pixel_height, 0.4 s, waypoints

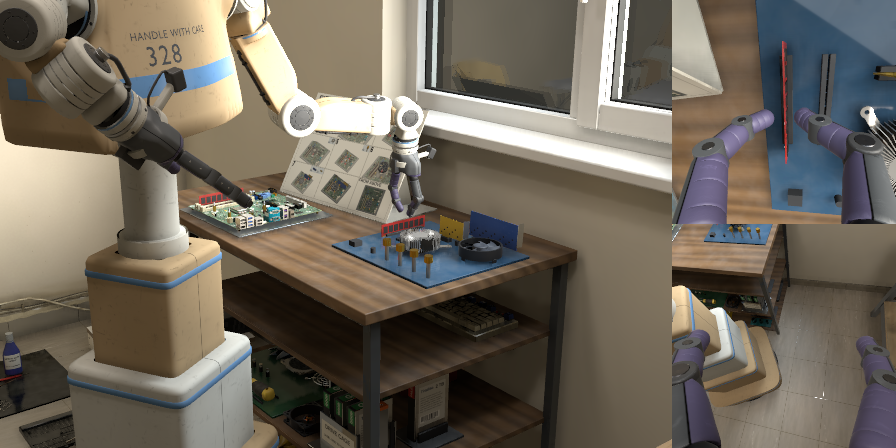R -170 281 1077, 48 65 59, 71 12 -70, 126, tips 0 -74 146, 0 74 147. L 158 586 1976, 2 99 15, 59 11 -80, 17, tips 0 17 146, 0 -17 147. Base. Camera 651, 0 30 95, 100 1 0

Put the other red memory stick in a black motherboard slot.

R205181369500500500500 L403208064500500500501t500500500i500500500 B500500500
